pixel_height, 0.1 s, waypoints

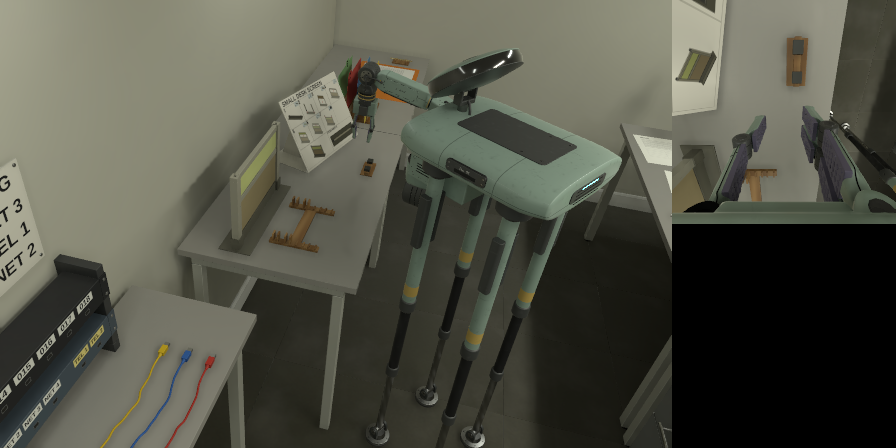R 177 995 1942, 0 100 0, 97 0 -24, 46. Base. Camera 1188, 5 59 80, 100 -8 0

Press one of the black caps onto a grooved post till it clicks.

R367141151500500501500 B500500500
